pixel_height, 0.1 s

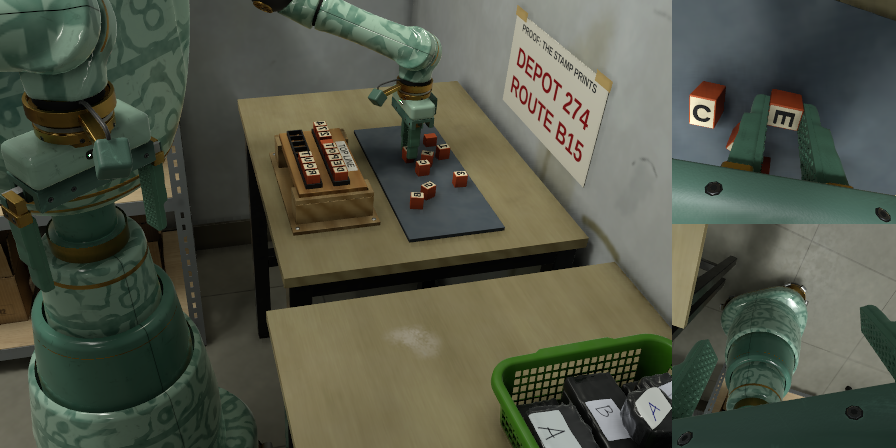R -206 406 516, 0 100 0, -66 0 -75, 110. L 162 733 1259, 1 100 -1, -28 1 96, 23. Base. Camera 760, 1 59 81, 100 -2 0

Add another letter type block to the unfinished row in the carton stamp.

R101243355 L409137051500499500477
